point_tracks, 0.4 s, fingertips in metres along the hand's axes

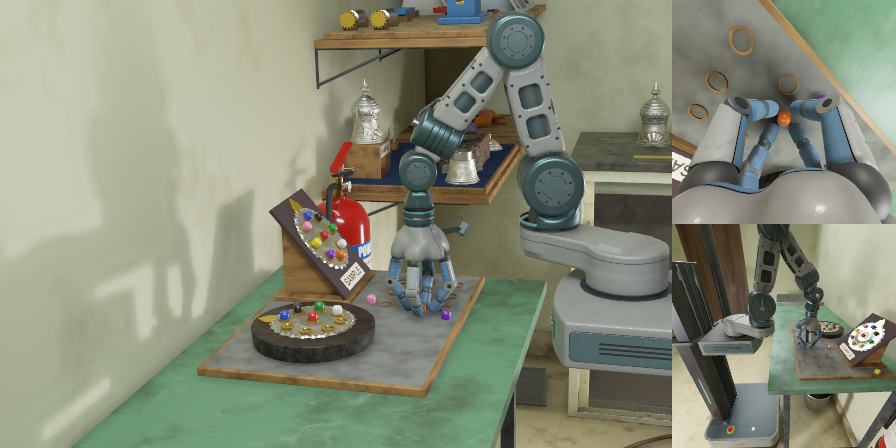R 163 151 1849, 5 96 27, -35 27 -90, 27, tips 0 -23 157, 23 0 157, 0 23 158, -24 0 157. Base. Camera 688, -5 -96 -27
0: (418.8, 242.2, 1.817)
1: (423.6, 298.1, 1.871)
2: (416.9, 306.5, 1.828)
3 thumb: (0.000, -0.023, 0.157)
4 index: (0.023, 0.000, 0.157)
5 middle: (0.000, 0.023, 0.158)
6 ring: (-0.024, 0.000, 0.157)
base: (0.000, 0.000, 0.000)

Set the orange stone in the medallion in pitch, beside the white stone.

0: (418.8, 242.1, 1.817)
1: (422.7, 298.8, 1.866)
2: (417.9, 305.6, 1.832)
3 thumb: (0.000, -0.018, 0.157)
4 index: (0.019, 0.000, 0.157)
5 middle: (0.000, 0.018, 0.158)
6 ring: (-0.019, 0.000, 0.157)
